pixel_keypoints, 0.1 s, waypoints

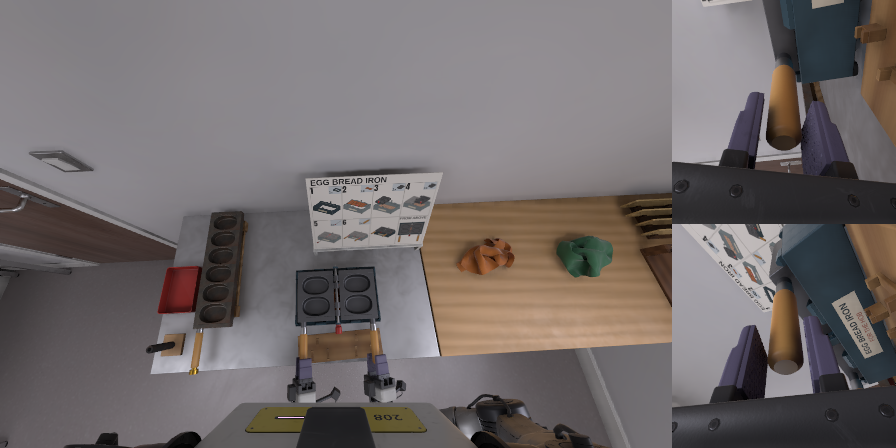R 131 430 719, -5 -93 36, -42 35 84, 33. L -103 441 716, -5 -93 36, -35 36 87, 33. Base. Head 0 69. Camera 915, 0 -36 -93

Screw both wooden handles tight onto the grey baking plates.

R544766500544700501535696501 L467773500468702496466706503 B500500500 E498499
